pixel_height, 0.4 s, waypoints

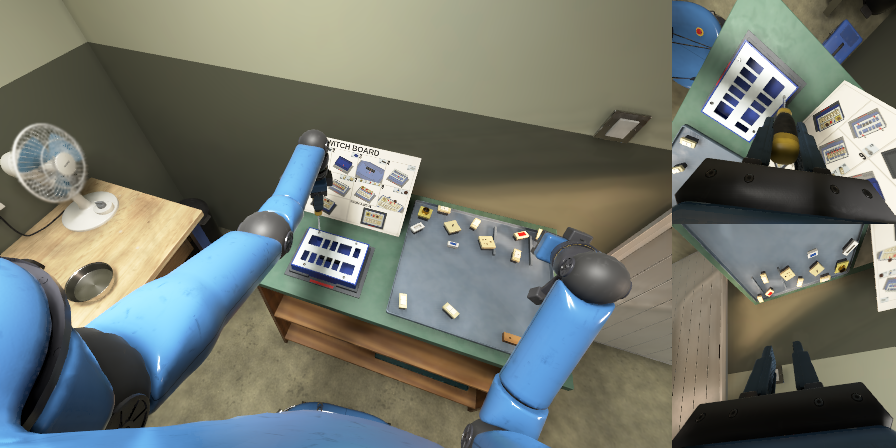R 459 535 350, 38 62 68, -87 0 49, 26. L -57 720 621, 0 100 0, -18 0 98, 30. Base. Camera 944, 0 80 60, 100 0 0

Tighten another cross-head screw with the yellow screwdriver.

R552241410 L316200225500402500471 B500500500
